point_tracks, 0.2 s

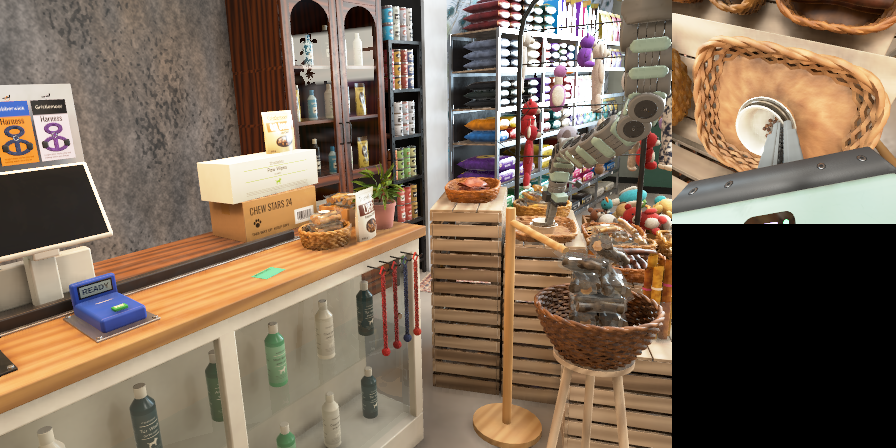R 881 -12 2077, 3 86 51, 13 50 -86, 3. Base. Camera 607, -6 -97 -24
0: (553.8, 194.2, 2.016)
1: (546.8, 218.7, 2.087)
2: (549.6, 221.5, 2.067)
base: (0.000, 0.000, 0.000)

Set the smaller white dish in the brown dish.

0: (553.8, 194.9, 2.016)
1: (546.9, 219.4, 2.086)
2: (549.3, 221.8, 2.069)
